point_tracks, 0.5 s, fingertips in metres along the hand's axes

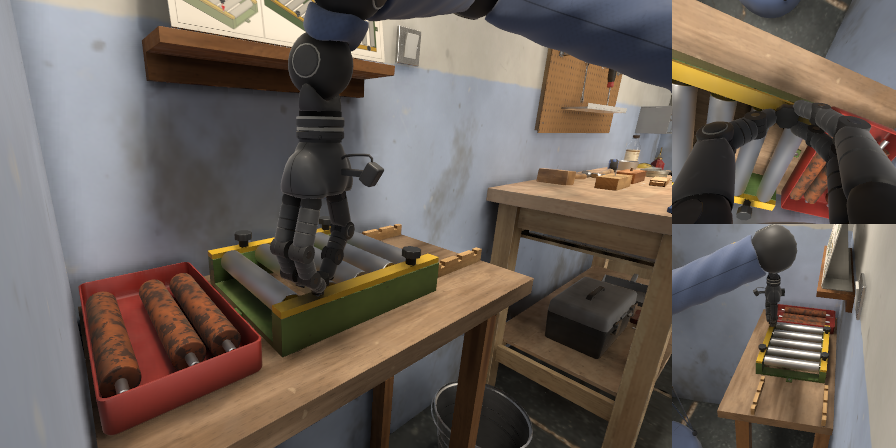R -24 66 485, -2 96 27, -57 21 -80, 18, tips 0 -20 176, 15 21 178, -15 20 177. Base. Camera 298, 2 -96 -27
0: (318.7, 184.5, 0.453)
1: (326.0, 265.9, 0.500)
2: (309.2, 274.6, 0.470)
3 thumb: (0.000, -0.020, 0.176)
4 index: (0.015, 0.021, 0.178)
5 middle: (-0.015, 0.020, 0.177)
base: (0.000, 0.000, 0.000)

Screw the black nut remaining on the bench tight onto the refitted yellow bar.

0: (319.1, 186.0, 0.452)
1: (326.5, 271.4, 0.486)
2: (309.5, 271.6, 0.484)
3 thumb: (0.000, -0.007, 0.170)
4 index: (0.015, 0.008, 0.173)
5 middle: (-0.015, 0.009, 0.173)
